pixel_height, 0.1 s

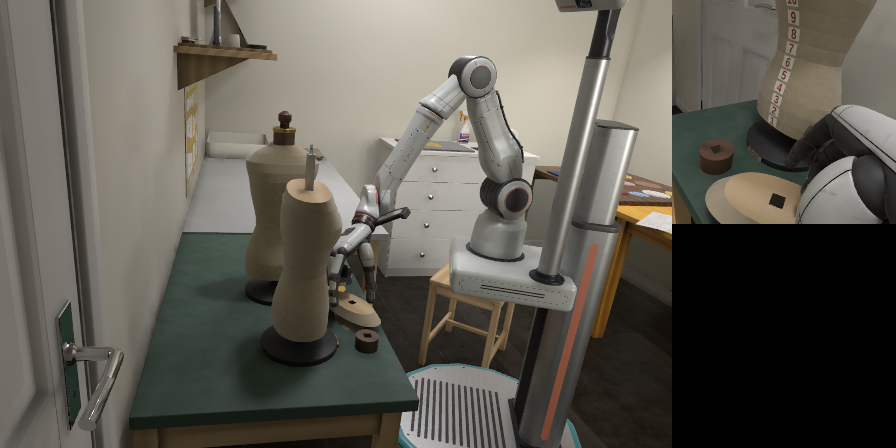R 86 556 1096, 13 89 -44, -74 -21 -64, 71, tips 21 4 177, 21 129 178, 9 62 105, -14 57 93, -31 55 85. Base. Camera 608, 3 32 95, 100 -8 0

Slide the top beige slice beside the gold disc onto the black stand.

R351301041500500500494t500503500i500497500m500500500r500500499l500500500
